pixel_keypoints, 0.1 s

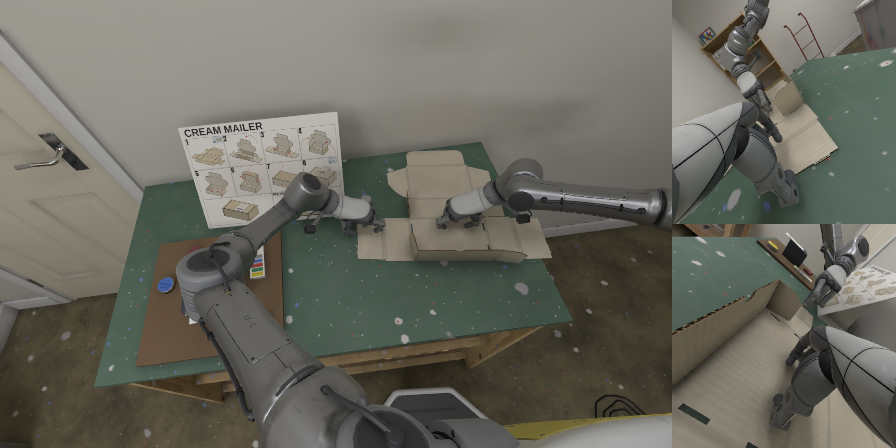R 342 10 938, 6 49 87, -100 3 5, 30, tips 14 19 122, 16 83 123, 6 47 80, -11 44 72. L 84 25 928, 29 52 81, -96 13 26, 30, tips 14 -18 122, 16 -82 123, 7 -47 80, -11 -43 71. Base. Camera 823, -6 -54 -84

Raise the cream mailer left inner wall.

R628476512624508510609509510t500503502i501500502m500500500r500500500 L520484513520519513540516511t500500500m500500500r500500500 B500500500
